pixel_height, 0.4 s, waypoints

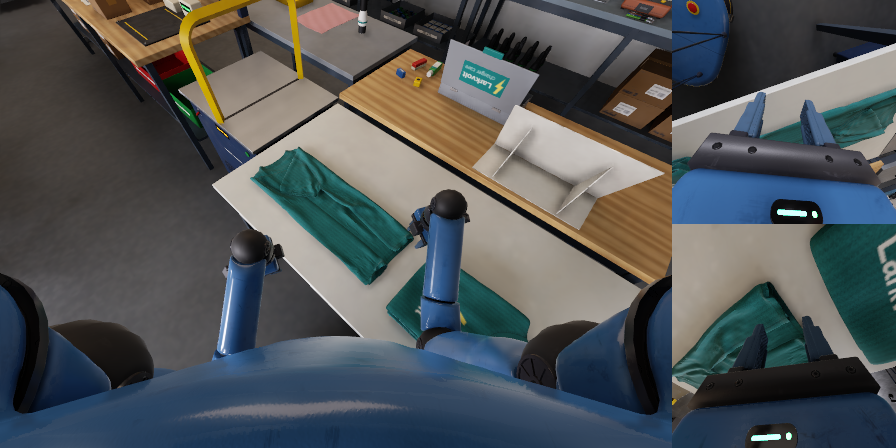R 252 715 369, -4 99 15, 29 15 -95, 50. L -186 714 287, -1 97 24, -34 -23 91, 50. Base. Head 0 60. Camera 846, 0 87 50, 100 0 0

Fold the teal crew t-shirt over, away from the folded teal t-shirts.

R413227123498468499500 L328261123495473492500 B500500500
